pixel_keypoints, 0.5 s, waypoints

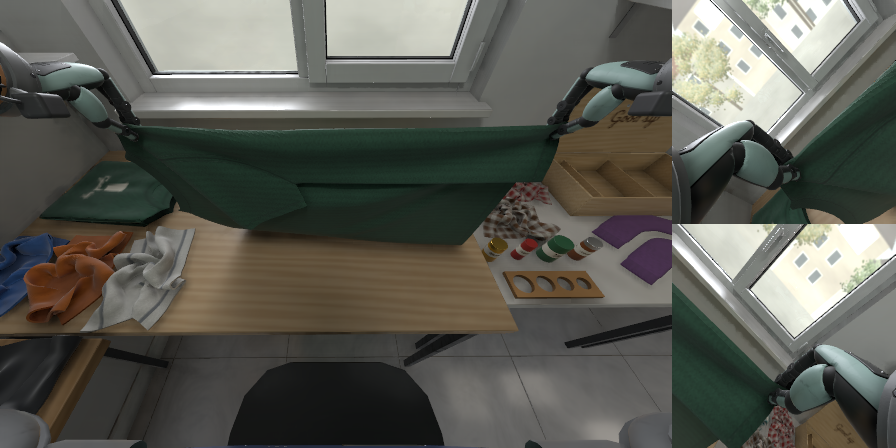R 329 -145 335, 0 36 93, 0 -93 36, 0, tips 13 30 105, 18 40 105, 3 40 105. L -305 -143 335, 0 35 94, 1 94 -35, 0, tips 14 -29 105, 18 -42 105, 4 -42 105. Base. Head 0 46. Camera 1388, 0 -62 -78

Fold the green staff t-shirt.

R921074043788256232782236232t506539476i496474483m501488492 L087074040230257229236237231t505459475i496527483m501513492 B500500500
